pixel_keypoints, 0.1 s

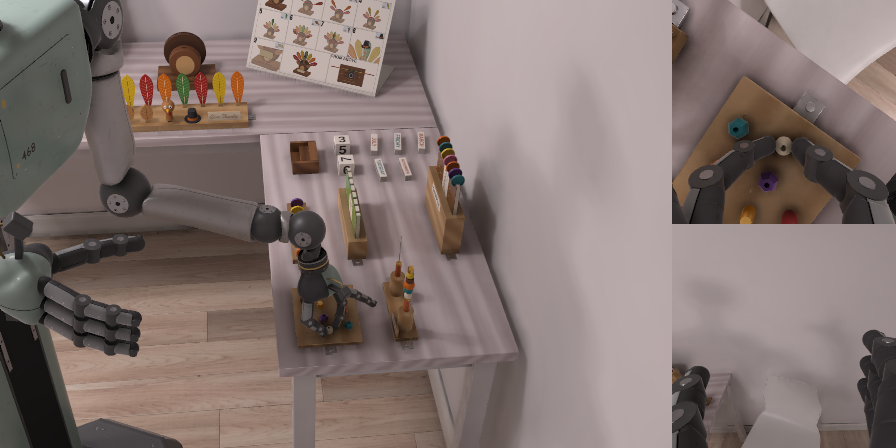R -235 70 966, 97 7 23, 14 63 -77, 126, tips 0 -75 145, 23 74 147, 0 74 147, -23 74 147. L -15 211 1772, 18 86 48, -79 42 -44, 12, tips 0 16 145, 23 -102 129, 0 -14 147, -23 -102 130. Base. Camera 1334, 3 -76 -64

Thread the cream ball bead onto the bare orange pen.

R183582500296529500290661500 L481580501488653502496647499t500498500i500500500m500500501r500499499 B500500500
